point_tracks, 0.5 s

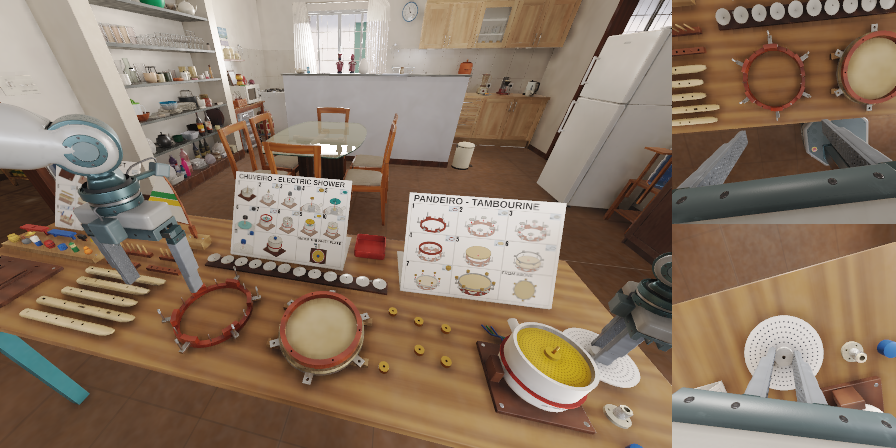R 613 293 556, 0 83 55, -57 45 -68, 29. L -337 109 469, 0 83 55, 99 8 -13, 128. Base. Camera 586, 0 -83 -55
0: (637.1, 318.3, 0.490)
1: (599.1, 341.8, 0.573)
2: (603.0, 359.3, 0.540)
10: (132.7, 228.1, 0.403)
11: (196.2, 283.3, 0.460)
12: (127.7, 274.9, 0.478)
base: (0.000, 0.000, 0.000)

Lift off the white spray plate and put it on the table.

0: (631.6, 323.1, 0.499)
1: (596.0, 350.7, 0.572)
2: (597.4, 357.7, 0.558)
10: (132.5, 228.2, 0.403)
11: (196.1, 283.3, 0.460)
12: (127.6, 274.9, 0.479)
